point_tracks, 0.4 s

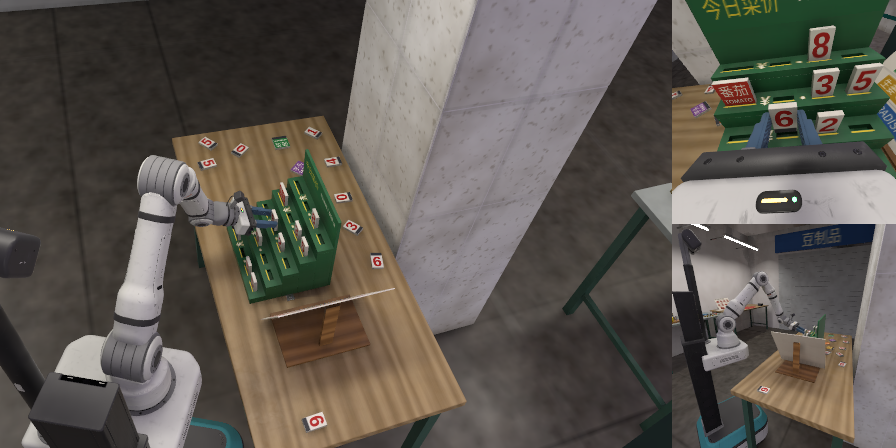R -198 -17 1818, 81 8 58, 33 76 -56, 37. Base. Camera 1572, 11 -63 -77
0: (233.6, 214.2, 1.748)
1: (267.2, 210.5, 1.834)
2: (272.2, 224.6, 1.802)
base: (0.000, 0.000, 0.000)

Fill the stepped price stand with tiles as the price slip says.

0: (234.2, 215.3, 1.752)
1: (269.1, 216.2, 1.827)
2: (270.9, 221.1, 1.816)
